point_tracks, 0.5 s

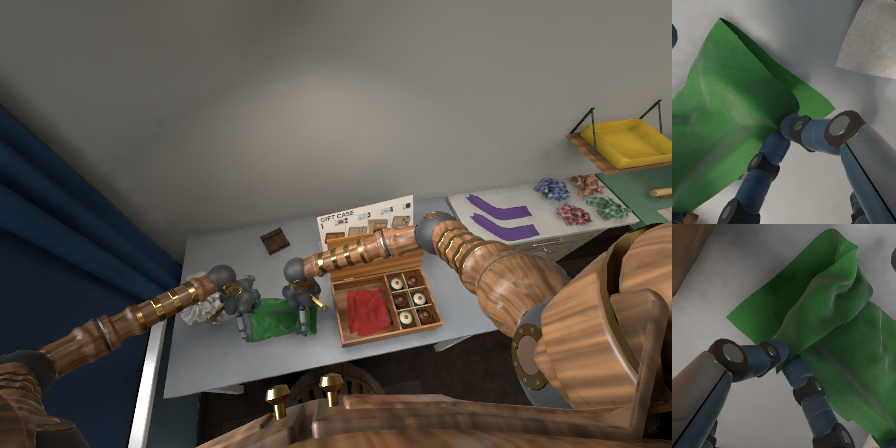R -125 303 1032, -3 57 82, -99 7 -8, 0, tips 0 -9 179, 116 0 177, 0 10 179, -116 0 177. L -331 319 1018, 3 56 83, -99 10 -3, 0, tips 0 10 178, 115 0 177, -3 -9 180, -115 0 177. Base. Camera 1126, 0 -56 -83
0: (300.5, 289.6, 0.933)
1: (305.6, 300.5, 1.032)
2: (300.4, 300.9, 1.031)
3: (0.000, -0.009, 0.179)
4: (0.116, 0.000, 0.177)
5: (0.000, 0.010, 0.179)
6: (-0.116, 0.000, 0.177)
10: (238.8, 295.6, 0.919)
11: (246.4, 306.3, 1.018)
12: (251.7, 305.7, 1.019)
13: (0.000, 0.010, 0.178)
14: (0.115, 0.000, 0.177)
15: (-0.003, -0.009, 0.180)
16: (-0.115, 0.000, 0.177)
base: (0.000, 0.000, 0.000)

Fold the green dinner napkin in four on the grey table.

0: (301.2, 286.8, 0.968)
1: (305.4, 297.6, 1.068)
2: (300.4, 297.9, 1.066)
3: (0.000, 0.008, 0.169)
5: (0.000, -0.013, 0.164)
6: (-0.116, 0.000, 0.176)
10: (240.0, 291.4, 0.958)
11: (248.0, 302.0, 1.057)
12: (253.1, 301.5, 1.057)
13: (0.000, -0.004, 0.170)
15: (0.000, 0.016, 0.163)
